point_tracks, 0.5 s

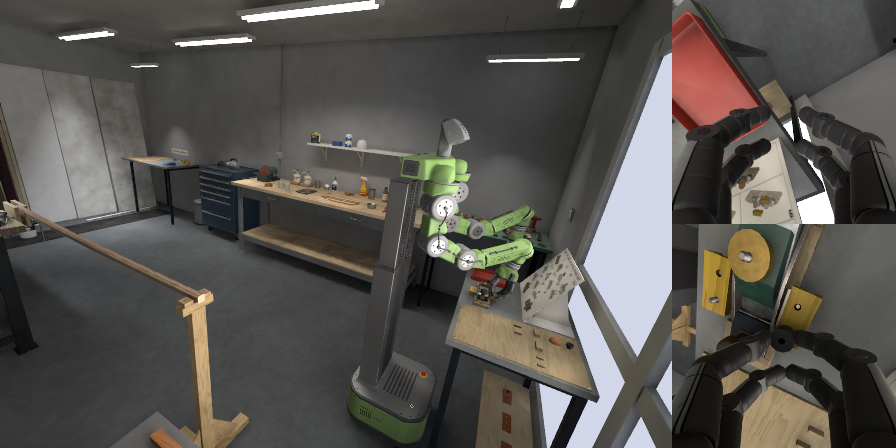R 777 339 1443, -33 89 30, 93 35 -2, 18, tips 18 -17 148, 18 16 146, -18 8 144, -18 -6 144. L 1026 178 1726, -9 94 32, 88 -7 46, 26, tips 18 21 146, 18 -21 147, -18 -21 147, -18 21 147. Base. Camera 766, 8 -94 -32
0: (507.1, 271.9, 1.407)
1: (490.9, 291.3, 1.443)
2: (498.3, 294.1, 1.442)
3: (0.018, -0.017, 0.148)
4: (0.018, 0.016, 0.146)
5: (-0.018, 0.008, 0.144)
6: (-0.018, -0.006, 0.144)
10: (516.9, 234.4, 1.689)
11: (513.5, 253.1, 1.737)
12: (508.7, 254.1, 1.716)
13: (0.018, 0.021, 0.146)
14: (0.018, -0.021, 0.147)
15: (-0.018, -0.021, 0.147)
16: (-0.018, 0.021, 0.147)
base: (0.000, 0.000, 0.000)

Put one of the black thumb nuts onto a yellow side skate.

0: (507.1, 272.1, 1.408)
1: (489.9, 291.1, 1.444)
2: (499.2, 294.7, 1.443)
3: (0.018, -0.024, 0.147)
4: (0.018, 0.023, 0.146)
5: (-0.018, 0.017, 0.145)
6: (-0.018, -0.015, 0.145)
10: (516.9, 234.4, 1.689)
11: (513.4, 253.1, 1.737)
12: (508.7, 254.1, 1.716)
